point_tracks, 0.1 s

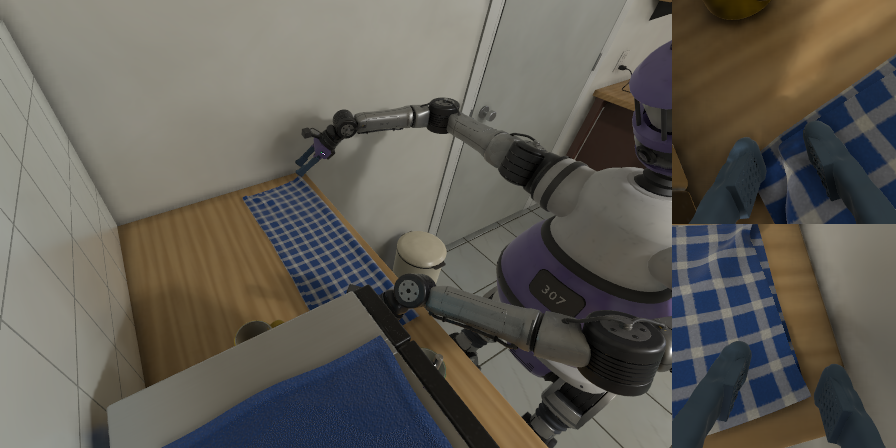R -119 -195 1190, -70 57 42, -11 -67 73, 44. L 12 255 785, -70 58 41, -14 -67 72, 28. Camera 744, 2 -73 -68
0: (324.4, 142.1, 1.139)
1: (300.4, 171.1, 1.166)
2: (299.7, 160.5, 1.213)
10: (380.8, 310.9, 0.736)
11: (338.7, 327.1, 0.802)
12: (342.0, 346.5, 0.767)

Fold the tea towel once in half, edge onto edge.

0: (324.4, 143.2, 1.141)
1: (300.4, 171.4, 1.172)
2: (299.8, 162.2, 1.213)
10: (380.4, 311.0, 0.736)
11: (338.6, 328.9, 0.799)
12: (341.2, 344.6, 0.770)
